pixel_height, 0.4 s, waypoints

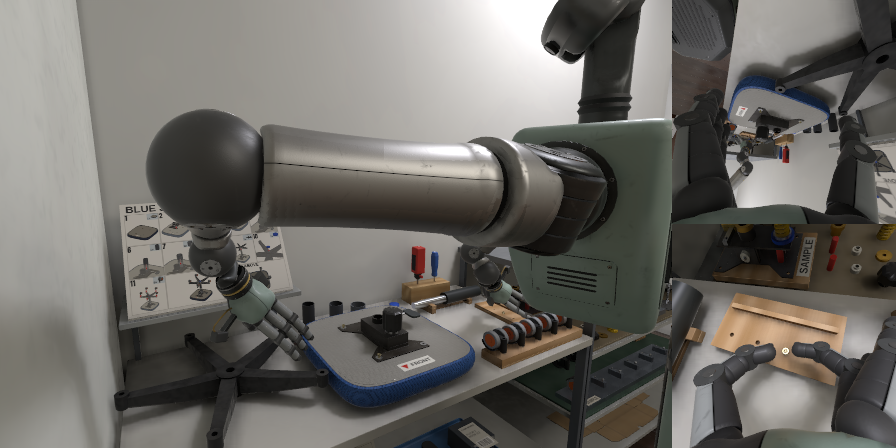R 598 515 1236, 52 68 52, 67 5 -74, 16, tips 0 -18 129, 23 103 129, 0 16 131, -23 98 134. L -132 345 692, 33 84 43, -80 0 60, 126, tips 0 76 145, 23 -74 147, 0 -74 147, -23 -74 147. Base. Camera 568, 0 17 99, 100 2 0

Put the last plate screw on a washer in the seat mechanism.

R502304049489534547499t500500500i500499501m500500500r500505495 L273333223 B500500500
